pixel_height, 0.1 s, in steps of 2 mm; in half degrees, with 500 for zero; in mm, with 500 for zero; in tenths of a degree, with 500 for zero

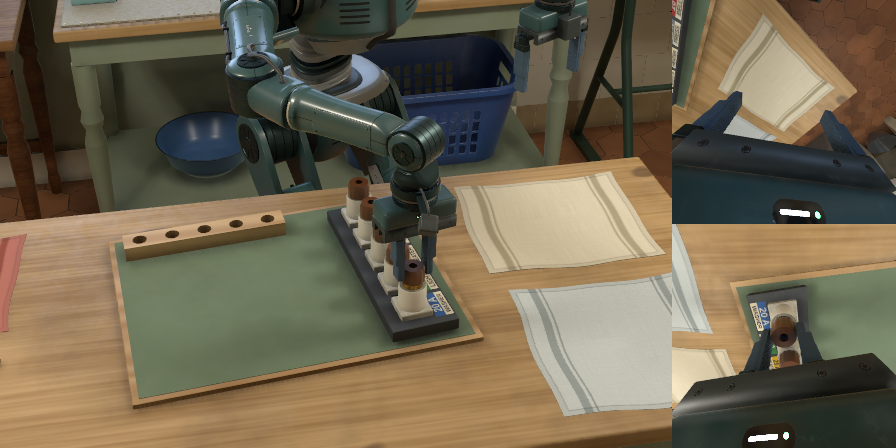R 94 917 1226, 0 100 0, -93 0 -37, 34. L 333 777 1566, 0 100 0, 81 0 59, 110. Base. Camera 1849, -1 56 83, 100 2 0

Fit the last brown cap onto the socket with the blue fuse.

R412268465499553501466 L547073536 B500500500
